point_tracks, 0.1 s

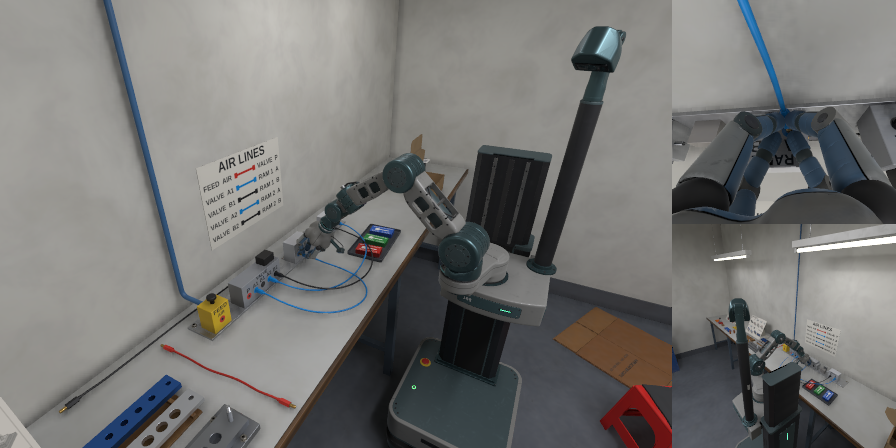R -107 105 1418, -44 59 68, -90 -23 -38, 10, tips 0 -11 161, 15 0 160, 0 18 158, -17 0 158. Base. Camera 822, -1 -88 -47
0: (319.9, 232.6, 1.337)
1: (310.7, 251.2, 1.424)
2: (303.4, 249.6, 1.413)
3: (0.000, -0.011, 0.161)
4: (0.015, 0.000, 0.160)
5: (0.000, 0.018, 0.158)
6: (-0.017, 0.000, 0.158)
base: (0.000, 0.000, 0.000)

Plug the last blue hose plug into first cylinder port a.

0: (318.2, 232.3, 1.340)
1: (307.8, 250.6, 1.425)
2: (303.0, 249.5, 1.417)
3: (0.000, 0.012, 0.147)
4: (-0.016, 0.000, 0.139)
